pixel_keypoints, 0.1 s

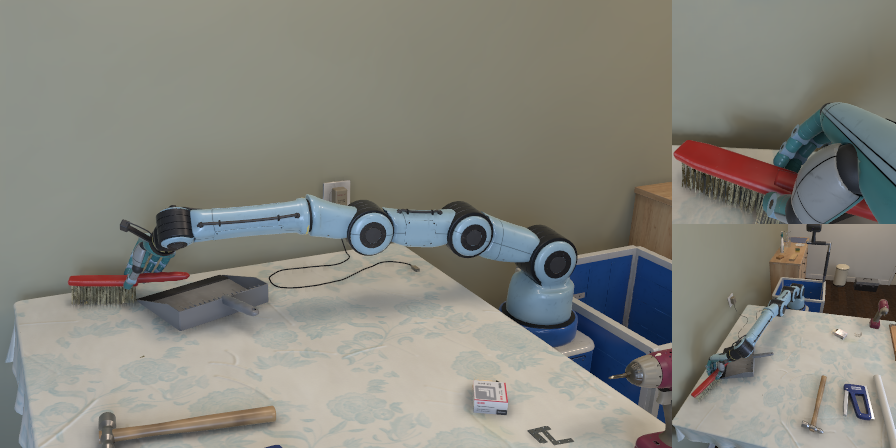R -492 128 1878, -50 79 34, -11 -45 89, 30, tips 19 31 148, 25 79 149, 5 79 149, -15 74 145, -33 76 130. Camera 815, 1 -94 -33

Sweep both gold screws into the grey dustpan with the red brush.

R321516504300580509303570502t501526492i499482494m500492497l500500500
